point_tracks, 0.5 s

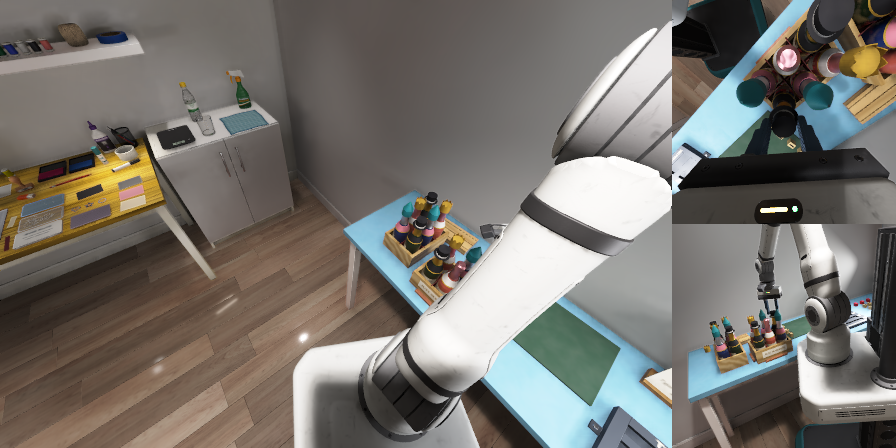R 424 119 648, 0 66 75, 3 -75 66, 37. Base. Head -8 49. Camera 765, 0 -66 -75
0: (520.6, 240.3, 0.558)
1: (499.2, 277.3, 0.629)
2: (490.6, 258.5, 0.667)
base: (0.000, 0.000, 0.000)
head: (-0.140, 0.848)

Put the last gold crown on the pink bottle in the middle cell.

0: (525.3, 229.9, 0.547)
1: (503.3, 269.8, 0.616)
2: (493.7, 249.4, 0.657)
